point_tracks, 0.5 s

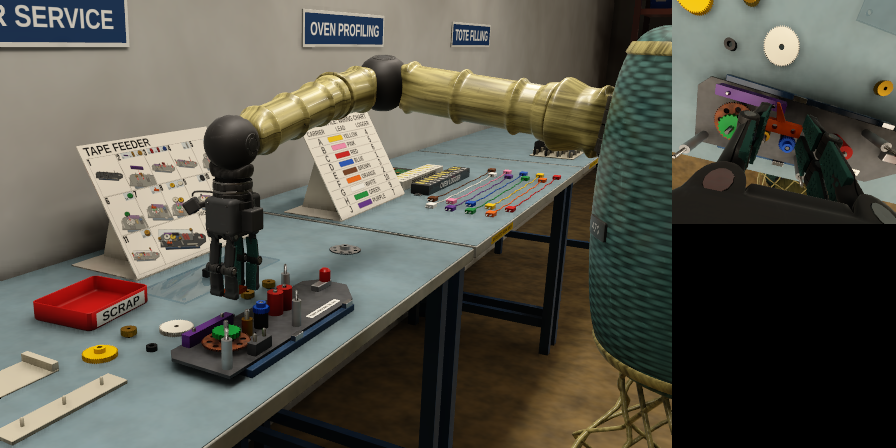R -167 96 1161, -1 97 25, 49 -21 84, 43. Base. Camera 488, 2 -97 -25
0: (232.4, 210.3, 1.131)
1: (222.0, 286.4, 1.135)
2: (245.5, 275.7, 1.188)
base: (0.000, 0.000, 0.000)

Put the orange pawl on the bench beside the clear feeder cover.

0: (212.8, 214.8, 1.231)
1: (204.9, 283.9, 1.239)
2: (223.9, 275.6, 1.284)
